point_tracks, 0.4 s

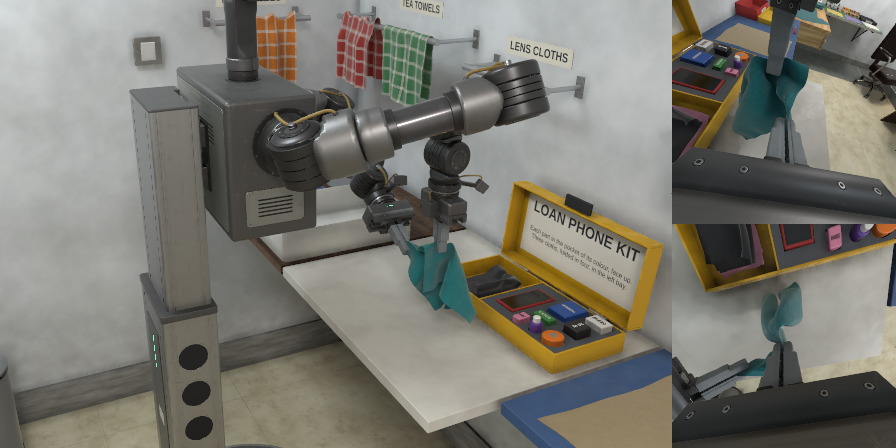R 227 47 1591, -1 92 40, 44 36 -82, 2. L 160 55 1658, 39 77 -51, -88 15 -45, 2. Base. Camera 1648, 1 -92 -39
0: (442.9, 193.4, 1.543)
1: (436.3, 242.8, 1.600)
2: (442.0, 246.8, 1.582)
10: (383.3, 207.1, 1.718)
11: (401.6, 248.0, 1.653)
12: (409.7, 246.4, 1.663)
base: (0.000, 0.000, 0.000)

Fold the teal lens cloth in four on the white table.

0: (430.7, 214.6, 1.543)
1: (424.2, 263.0, 1.602)
2: (430.5, 267.8, 1.581)
10: (376.3, 218.9, 1.713)
11: (389.3, 262.9, 1.650)
12: (398.9, 261.7, 1.661)
